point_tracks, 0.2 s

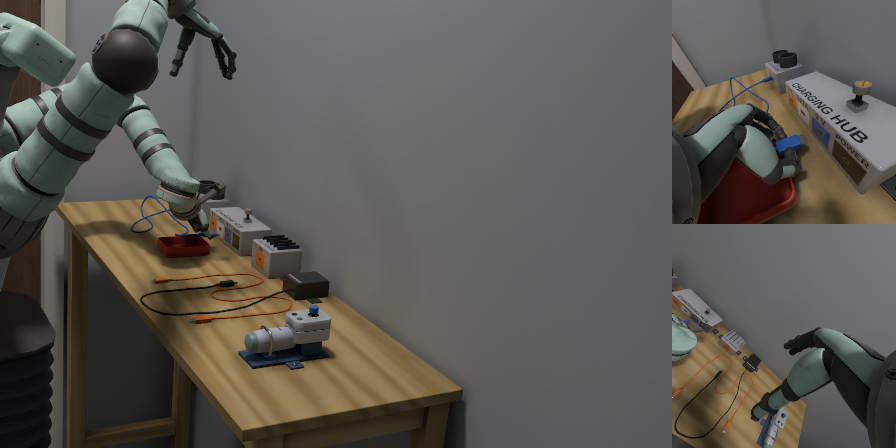R -240 -271 1554, -9 96 27, 87 -5 49, 81, tips 13 -10 103, 18 89 104, 3 90 105. L -286 30 1954, 41 77 49, 47 28 -84, 6, tips 16 -25 90, 16 -50 91, 5 -38 52. Base. Camera 614, 9 -96 -27
0: (203.6, 1.9, 1.522)
1: (173.1, 70.1, 1.530)
2: (226.4, 71.9, 1.579)
3: (0.013, -0.010, 0.103)
4: (0.018, 0.089, 0.104)
5: (0.003, 0.090, 0.105)
10: (180.5, 194.2, 1.896)
11: (209.3, 237.9, 1.943)
12: (205.2, 234.5, 1.965)
13: (0.016, -0.025, 0.090)
14: (0.016, -0.050, 0.091)
15: (0.005, -0.038, 0.052)
base: (0.000, 0.000, 0.000)

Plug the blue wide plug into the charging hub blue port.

0: (203.6, 1.8, 1.522)
1: (173.1, 70.1, 1.530)
2: (226.4, 71.8, 1.579)
10: (184.4, 196.4, 1.902)
11: (214.5, 238.1, 1.953)
12: (211.4, 235.5, 1.970)
13: (0.017, -0.034, 0.087)
14: (0.017, -0.042, 0.087)
